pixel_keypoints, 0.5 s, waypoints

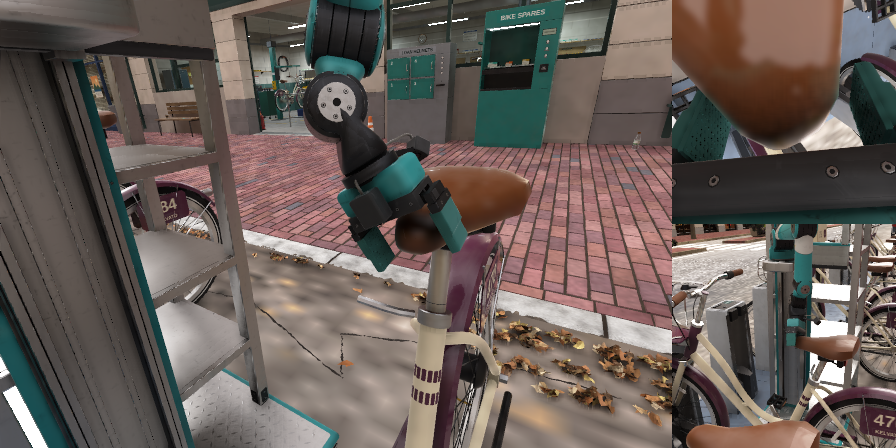R 97 28 407, 53 83 16, 68 -30 -67, 94. Camera 1031, -7 -92 -38

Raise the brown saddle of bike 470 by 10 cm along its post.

R529408503544551502622515502
